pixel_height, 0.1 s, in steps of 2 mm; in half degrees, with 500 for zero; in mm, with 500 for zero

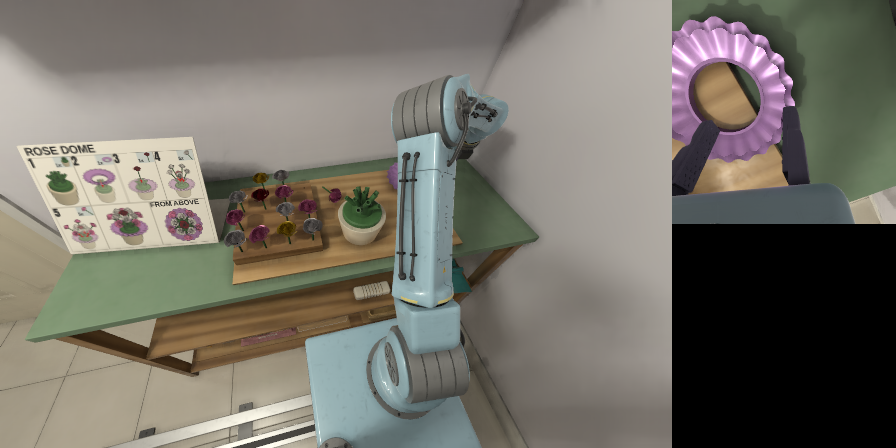R 389 459 661, 9 91 39, 100 -7 -7, 64. Camera 1369, 0 77 64, 100 0 0

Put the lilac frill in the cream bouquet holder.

R453161444501515508500
